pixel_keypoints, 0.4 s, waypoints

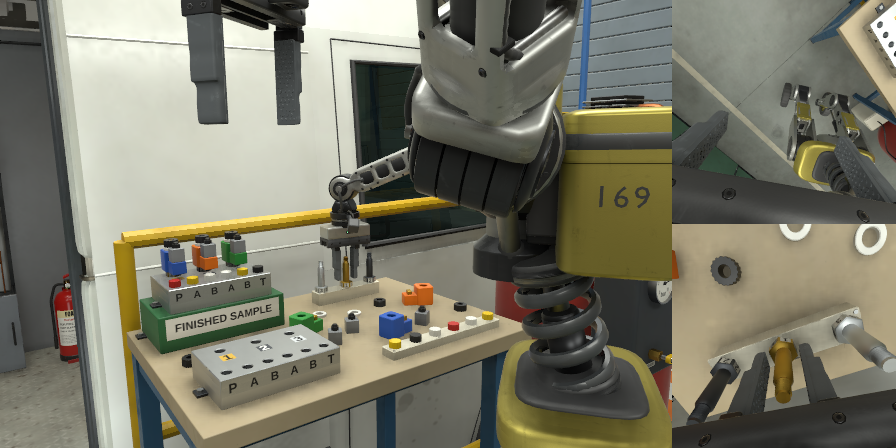R 24 120 1261, 2 98 17, -90 9 -42, 32. L -66 -94 432, 2 99 17, 37 -17 91, 110. Base. Camera 391, -2 -99 -17

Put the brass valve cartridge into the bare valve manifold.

R508500500512573495505574505 L411117500
